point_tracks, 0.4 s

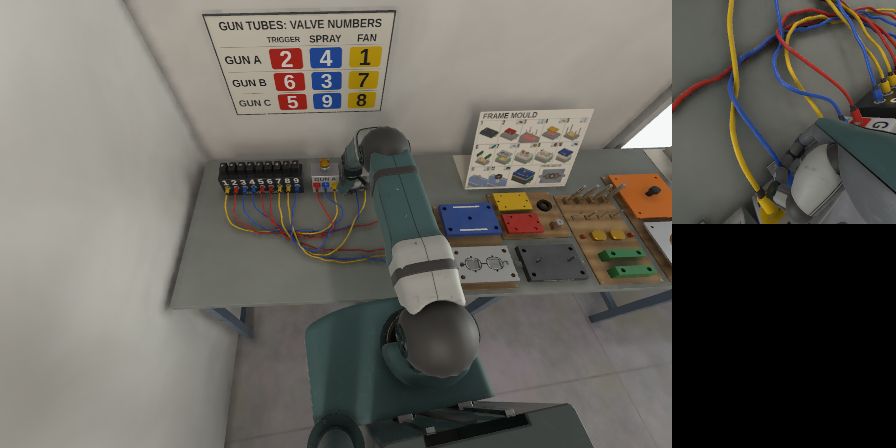R 83 -134 1142, 55 8 83, -79 37 48, 0, tips 20 37 104, 19 53 107, 6 45 63. Base. Head -10 59. Camera 948, 0 -52 -86
0: (339.9, 183.0, 1.043)
1: (358.2, 188.0, 1.138)
2: (354.0, 190.1, 1.147)
3: (0.020, 0.037, 0.104)
4: (0.019, 0.053, 0.107)
5: (0.006, 0.045, 0.063)
base: (0.000, 0.000, 0.000)
head: (-0.174, 1.030)

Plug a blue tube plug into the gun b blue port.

0: (339.6, 183.3, 1.040)
1: (357.9, 187.9, 1.135)
2: (353.7, 190.1, 1.145)
3: (0.021, 0.058, 0.092)
4: (0.024, 0.032, 0.092)
5: (0.006, 0.044, 0.063)
